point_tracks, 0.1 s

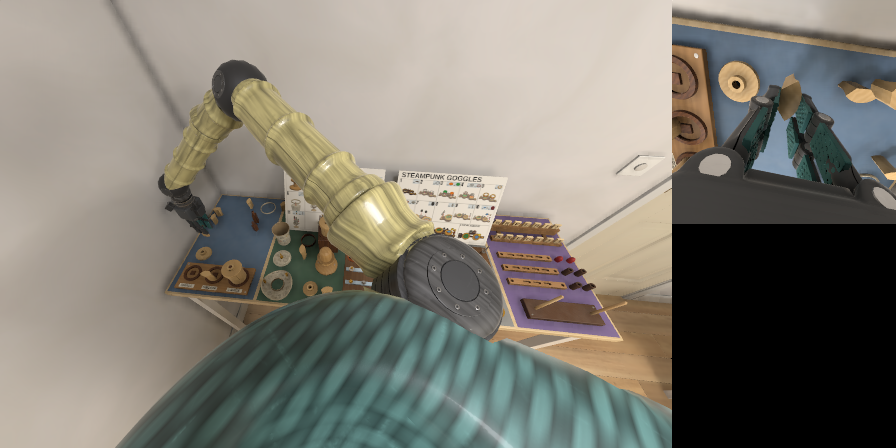R -557 14 943, -1 64 77, 26 -74 62, 20. Base. Camera 848, 0 -61 -79
0: (188.8, 206.3, 0.851)
1: (199.7, 229.8, 0.931)
2: (205.6, 222.8, 0.955)
base: (0.000, 0.000, 0.000)

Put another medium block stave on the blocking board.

0: (189.0, 212.9, 0.817)
1: (201.1, 236.4, 0.898)
2: (206.0, 229.9, 0.919)
